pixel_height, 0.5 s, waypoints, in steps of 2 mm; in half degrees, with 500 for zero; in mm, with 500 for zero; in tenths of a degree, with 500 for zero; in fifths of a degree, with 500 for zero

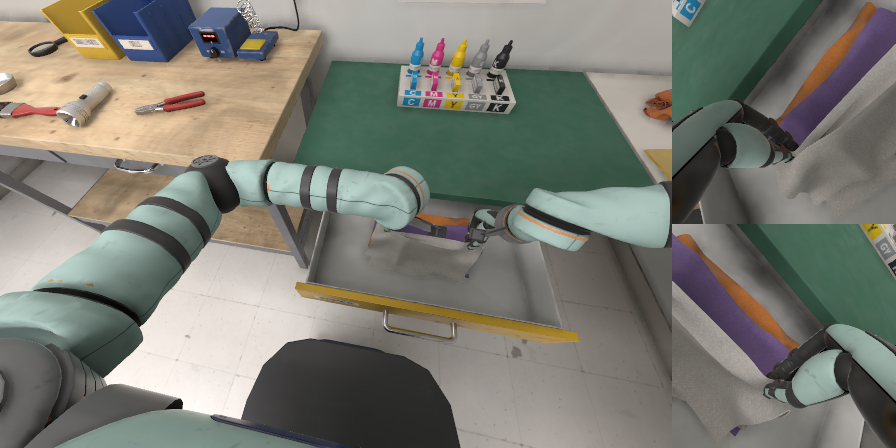R 277 462 210, -5 97 -23, 18 23 96, 0, tips 13 31 105, 18 41 105, 2 38 105. L 100 463 242, -6 97 -23, -24 -24 -94, 0, tips 9 -47 102, 19 -50 106, 4 -64 104. Base. Head 10 46. Camera 1244, -4 87 50, 100 4 0

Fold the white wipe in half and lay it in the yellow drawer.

R466238382507500498501t503529486i497481490m503492495 L386227382508499498500t507480488i498521490m500500500 B500500500
